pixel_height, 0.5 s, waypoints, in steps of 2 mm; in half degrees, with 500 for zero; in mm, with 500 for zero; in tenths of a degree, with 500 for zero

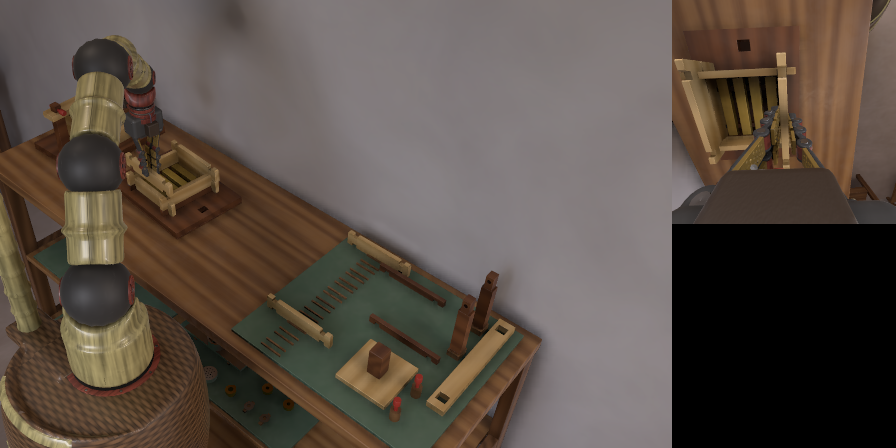R -445 1225 1600, -2 100 -1, -69 -2 -72, 11. Base. Camera 2161, 3 66 75, 100 -5 0

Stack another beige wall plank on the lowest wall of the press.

R149172460500500500495 B500500500
